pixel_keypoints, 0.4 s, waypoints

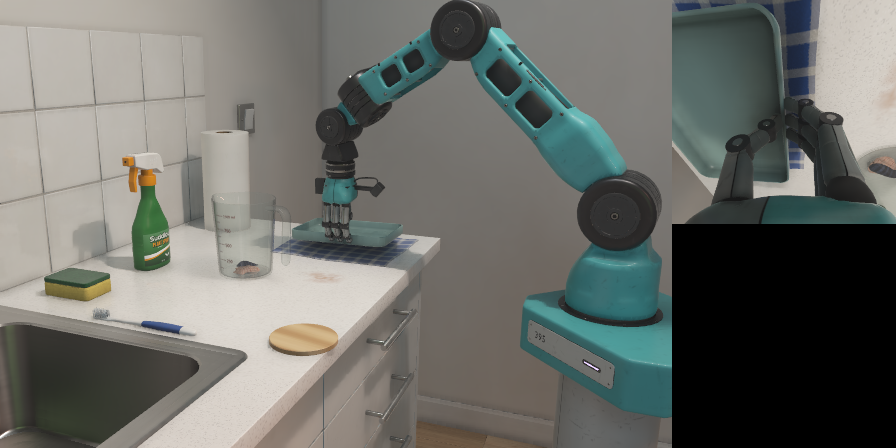R 11 22 1372, 2 96 29, -37 28 -89, 0, tips 0 -6 121, 19 6 122, 0 6 122, -19 6 122. Camera 395, 0 -97 -24

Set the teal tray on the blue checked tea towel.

R503446505505527506501532506t500524484i500487494m500487493r500487494
